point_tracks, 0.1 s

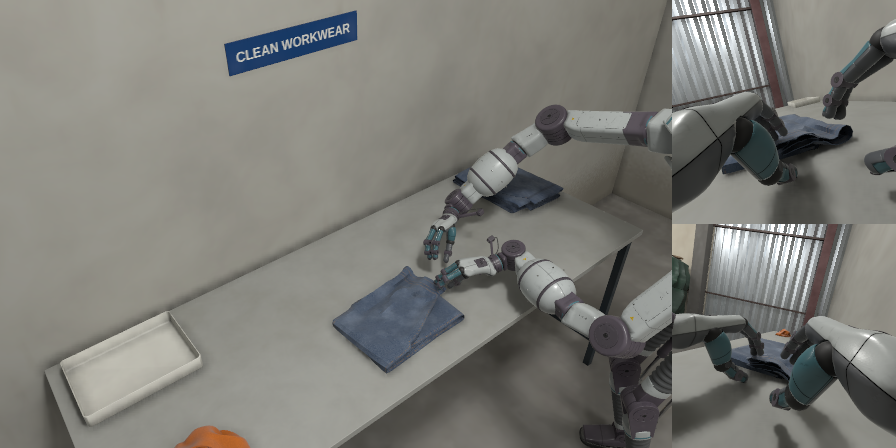R 378 116 2039, -14 98 -10, -68 -17 -71, 62, tips 21 17 153, 30 99 155, 6 99 155. L 383 207 1962, -64 61 47, 67 16 72, 58, tips 21 -19 154, 30 -97 155, 6 -98 155. Base. Camera 2176, -4 -81 -58
0: (443.1, 222.4, 2.052)
1: (445.1, 256.5, 2.068)
2: (432.8, 253.5, 2.010)
3: (0.021, 0.017, 0.153)
4: (0.030, 0.099, 0.155)
5: (0.006, 0.099, 0.155)
10: (470.7, 262.6, 1.906)
11: (450.6, 283.2, 1.991)
12: (438.7, 281.3, 1.934)
13: (0.021, -0.019, 0.154)
14: (0.030, -0.097, 0.155)
15: (0.006, -0.098, 0.155)
base: (0.000, 0.000, 0.000)

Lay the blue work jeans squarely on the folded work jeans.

0: (443.1, 222.4, 2.052)
1: (445.1, 256.4, 2.068)
2: (432.8, 253.4, 2.010)
3: (0.022, 0.017, 0.153)
4: (0.030, 0.098, 0.155)
5: (0.006, 0.098, 0.155)
10: (466.5, 264.6, 1.900)
11: (446.5, 285.1, 1.985)
12: (434.4, 283.3, 1.929)
